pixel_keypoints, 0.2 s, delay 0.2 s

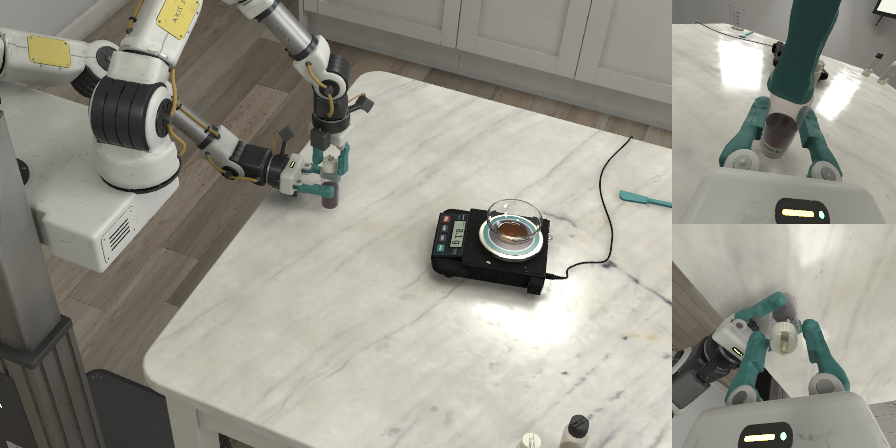R -11 -117 1796, -2 72 69, 83 39 -39, 39. L -12 -78 1832, 96 24 -17, -29 66 -69, 29. Camera 1265, 1 -72 -69

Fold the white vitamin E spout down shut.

R493320494480388494505405494 L435417500490448502496428498
